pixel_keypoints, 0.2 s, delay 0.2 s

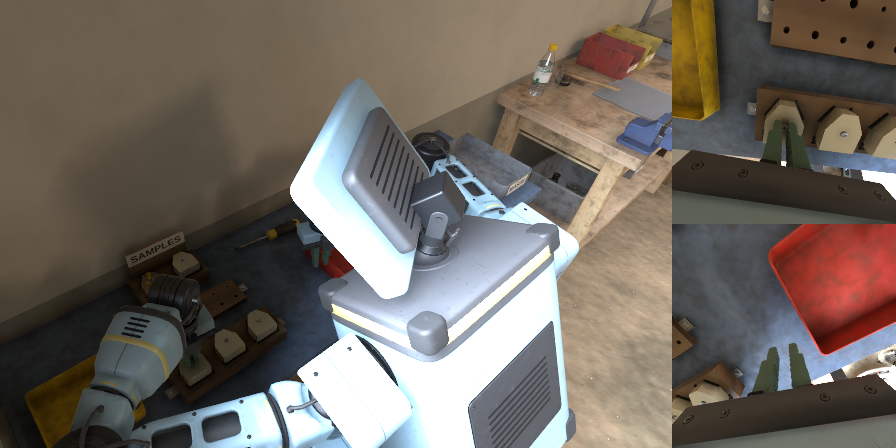R -40 90 1185, -7 73 68, 91 -22 34, 15. L -303 280 989, -7 73 68, 80 -37 48, 7. Base. Camera 973, 7 -73 -68

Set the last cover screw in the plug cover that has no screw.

R486500500 L346648501365699495344699505 B500500500
